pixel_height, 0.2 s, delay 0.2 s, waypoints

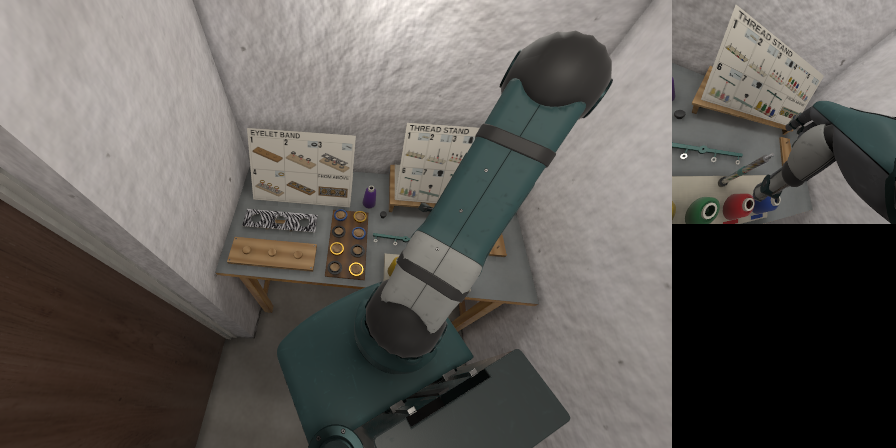R 337 759 470, 1 100 4, 60 -4 80, 65, tips 15 -7 124, 15 103 125, 6 44 74. Base. Camera 1073, 0 86 52, 100 0 0

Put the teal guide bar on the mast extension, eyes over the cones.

R430213254548491478461t500526501i500471501m500500500 B500500500
